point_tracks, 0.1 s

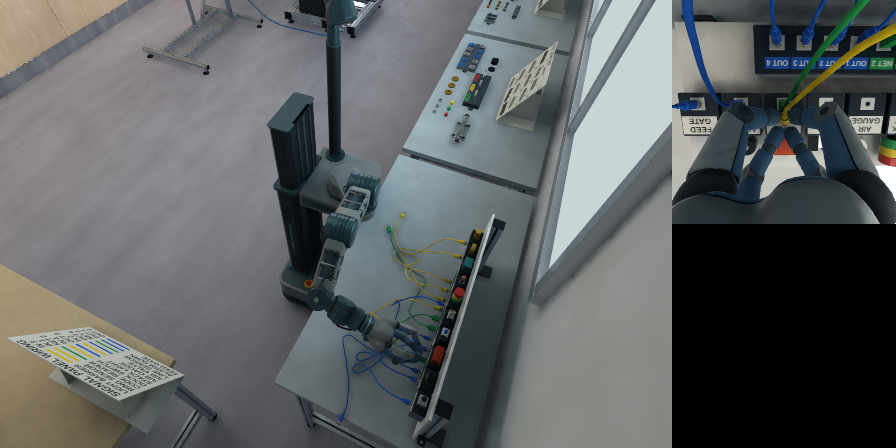R 243 389 1207, 87 49 -1, 48 -85 -22, 13, tips 0 -19 157, 20 0 157, 0 13 154, -11 0 154. Base. Camera 1385, -1 -59 -81
0: (380.9, 332.2, 1.208)
1: (412.7, 356.1, 1.210)
2: (418.4, 347.5, 1.203)
3: (0.000, -0.019, 0.157)
4: (0.020, 0.000, 0.157)
5: (0.000, 0.013, 0.154)
6: (-0.011, 0.000, 0.154)
base: (0.000, 0.000, 0.000)

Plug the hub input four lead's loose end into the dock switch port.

0: (378.3, 327.2, 1.201)
1: (411.4, 349.4, 1.204)
2: (414.8, 344.2, 1.199)
3: (0.000, -0.014, 0.155)
4: (0.012, 0.000, 0.154)
5: (0.000, 0.012, 0.154)
6: (-0.010, 0.000, 0.153)
